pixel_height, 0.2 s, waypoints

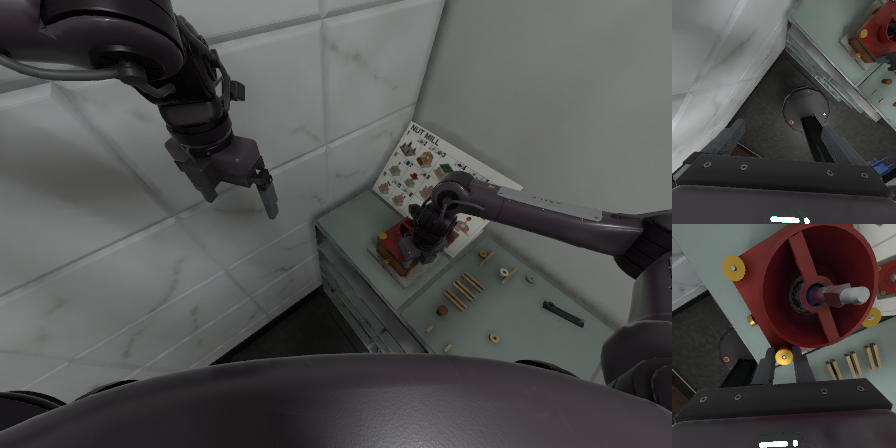R 222 623 302, 0 100 0, 96 0 27, 24. L -163 304 259, 0 100 0, 95 0 -30, 110. Base. Camera 744, 0 82 58, 100 0 0

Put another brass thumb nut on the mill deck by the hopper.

R411262119500555500476 L239201440500499500500 B500499500
